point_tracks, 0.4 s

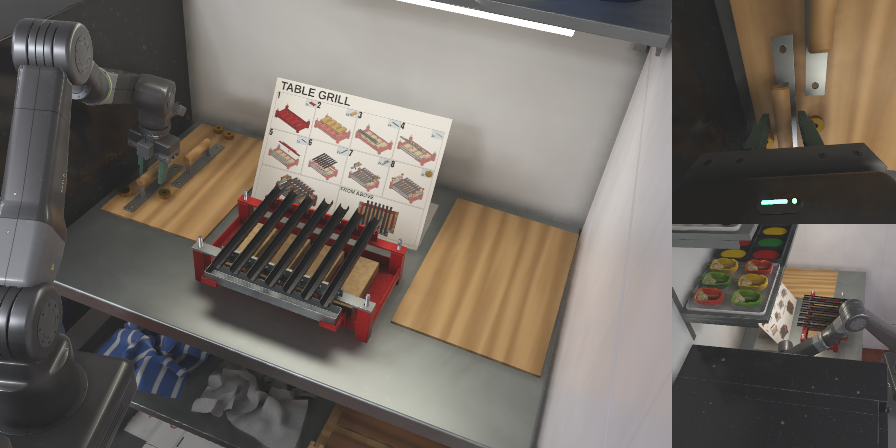R -438 -120 1602, -21 72 66, 90 41 -16, 40. Base. Camera 982, 6 -78 -62
0: (153.5, 132.4, 1.522)
1: (141.1, 167.8, 1.606)
2: (162.6, 177.9, 1.597)
base: (0.000, 0.000, 0.000)

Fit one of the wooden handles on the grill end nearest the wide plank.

0: (153.6, 132.7, 1.522)
1: (148.4, 171.4, 1.603)
2: (155.5, 174.8, 1.600)
